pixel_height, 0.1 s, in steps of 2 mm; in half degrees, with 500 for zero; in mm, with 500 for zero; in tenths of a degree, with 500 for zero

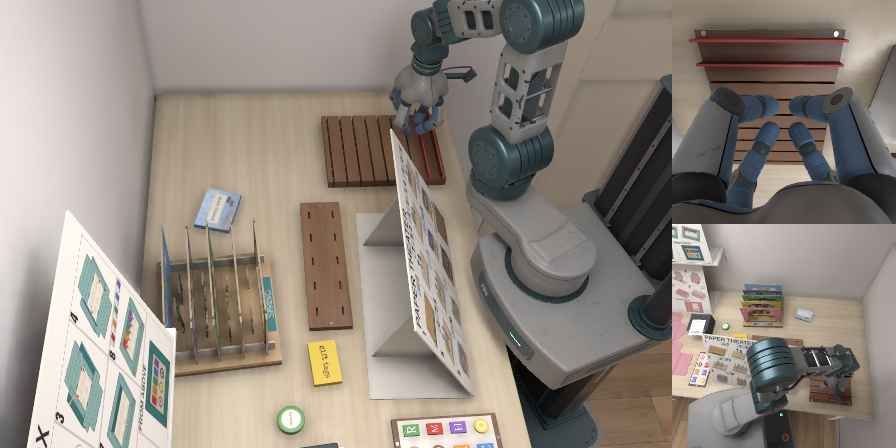R 243 1097 1088, -1 100 1, -64 1 -77, 22, tips 0 -21 158, 20 0 158, 0 20 157, -20 0 158. Base. Camera 2017, 6 80 59, 100 -7 0

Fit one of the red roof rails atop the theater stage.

R424120453502500500499t500500500i500500500m500500501r500500500 B500500500
